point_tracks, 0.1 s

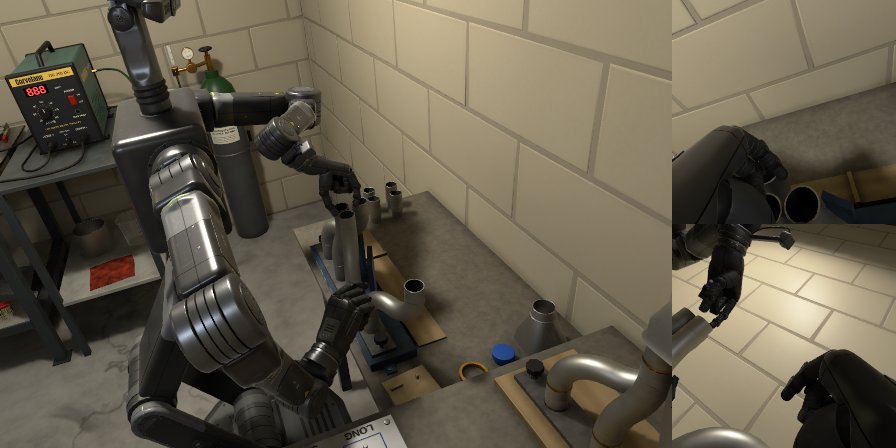R 54 157 1011, 63 -15 76, 1 -98 -20, 39, tips 15 8 124, 16 80 125, 6 44 74, -10 40 66, -21 39 59. L 20 -42 1169, 27 91 33, -83 39 -40, 28, tips 15 -18 124, 15 -76 125, 6 -45 64, -10 -42 57, -22 -41 51. Base. Camera 876, -13 -83 -53
0: (322.9, 320.0, 0.919)
1: (361.8, 316.0, 1.017)
2: (362.4, 287.9, 1.005)
3: (0.015, 0.008, 0.124)
4: (0.016, 0.080, 0.125)
5: (0.006, 0.044, 0.074)
6: (-0.010, 0.040, 0.066)
7: (-0.021, 0.039, 0.059)
10: (329.3, 155.0, 1.130)
11: (335.1, 208.7, 1.160)
12: (352.4, 200.8, 1.179)
13: (0.015, -0.018, 0.124)
14: (0.015, -0.076, 0.125)
15: (0.006, -0.045, 0.064)
16: (-0.010, -0.042, 0.057)
17: (-0.022, -0.041, 0.051)
base: (0.000, 0.000, 0.000)

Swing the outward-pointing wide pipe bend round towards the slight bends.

0: (328.9, 314.0, 0.893)
1: (360.5, 313.7, 0.998)
2: (361.2, 285.6, 0.993)
3: (0.015, 0.011, 0.124)
4: (0.015, 0.082, 0.125)
6: (-0.010, 0.041, 0.066)
7: (-0.021, 0.039, 0.060)
10: (329.5, 143.3, 1.154)
11: (335.8, 196.6, 1.181)
12: (355.2, 187.3, 1.202)
13: (0.015, -0.012, 0.124)
14: (0.015, -0.082, 0.125)
15: (0.006, -0.043, 0.071)
16: (-0.010, -0.041, 0.062)
17: (-0.021, -0.040, 0.055)
